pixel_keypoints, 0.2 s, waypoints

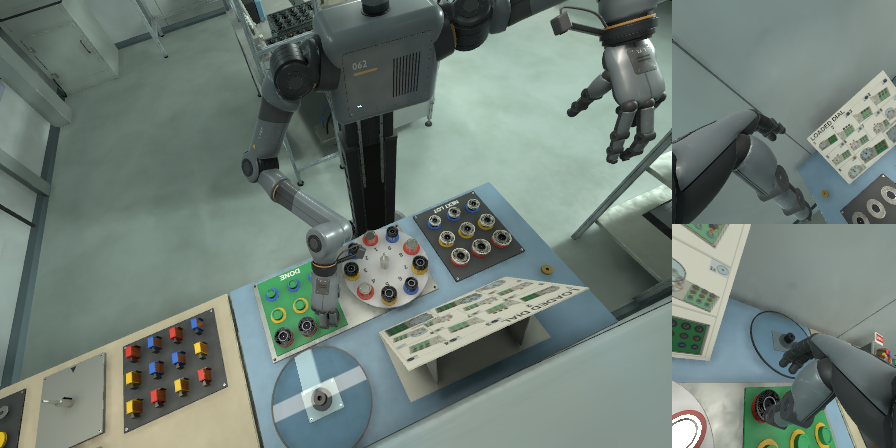R -6 229 877, 13 54 83, -19 84 -51, 61, tips 17 8 123, 27 85 125, 6 86 125, -13 40 66. L 453 -161 560, 14 54 83, -24 -80 55, 96, tips 17 13 122, 29 -106 123, 6 -107 125, -13 -40 67. Base. Camera 932, -14 -54 -83

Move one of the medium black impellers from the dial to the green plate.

R510589500517591503512638498t500500500i500500500m500499500r500500500 L802263500t500500500r500500500 B500500500
